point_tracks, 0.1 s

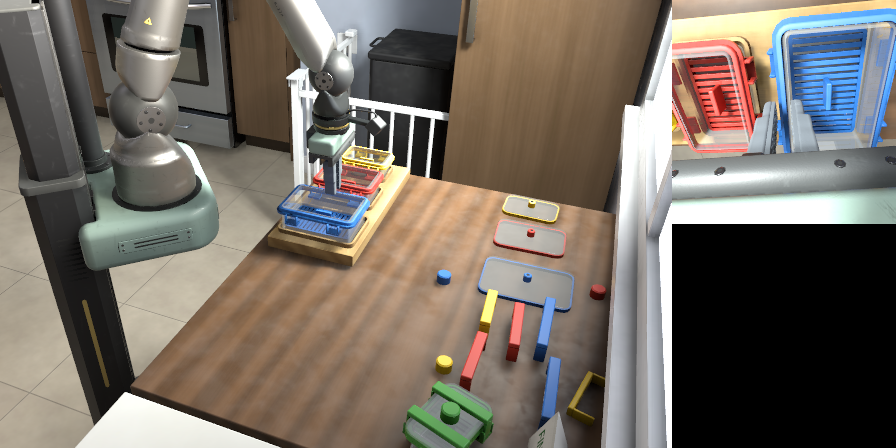R -6 -75 1199, 1 81 58, -37 55 -75, 13. Base. Camera 686, 1 -84 -55
0: (331.0, 126.9, 1.129)
1: (335.2, 179.4, 1.212)
2: (328.7, 188.2, 1.187)
base: (0.000, 0.000, 0.000)

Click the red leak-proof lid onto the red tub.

0: (331.0, 121.2, 1.123)
1: (335.2, 174.4, 1.206)
2: (328.7, 183.1, 1.181)
